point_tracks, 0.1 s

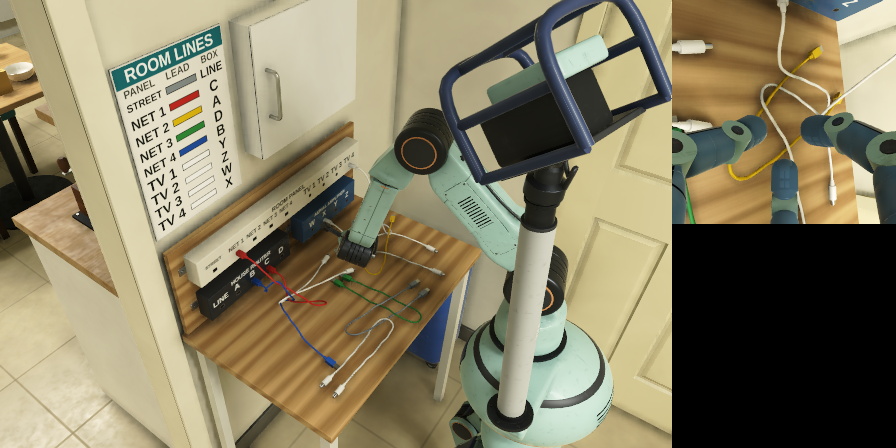R 52 46 1586, 2 -5 100, 87 -49 -4, 26, tips 0 -21 147, 18 10 147, -18 11 147. Base. Camera 1200, -1 -76 -64
0: (354.3, 243.2, 1.466)
1: (346.5, 243.5, 1.587)
2: (360.7, 235.6, 1.585)
3: (0.000, -0.021, 0.147)
4: (0.018, 0.010, 0.147)
5: (-0.018, 0.011, 0.147)
base: (0.000, 0.000, 0.000)

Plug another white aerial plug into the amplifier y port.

0: (335.5, 251.0, 1.452)
1: (330.2, 249.9, 1.573)
2: (344.9, 242.6, 1.570)
4: (0.019, 0.010, 0.147)
5: (-0.018, 0.010, 0.147)
